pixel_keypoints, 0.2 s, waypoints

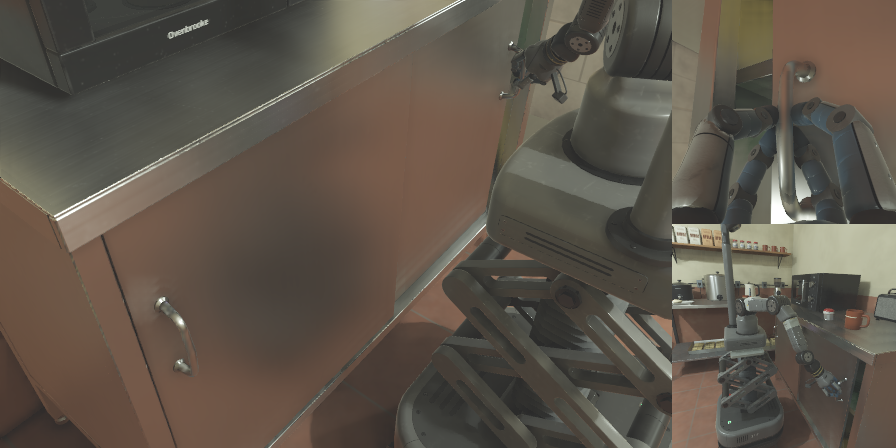R 412 -331 1306, -23 12 97, -84 -53 -14, 8, tips 0 -13 123, 15 0 123, 0 8 120, -8 0 120. Camera 1213, -1 -77 -64

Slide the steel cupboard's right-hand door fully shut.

R721237518693272516686264517t500508496i489498495m501496498r503499498
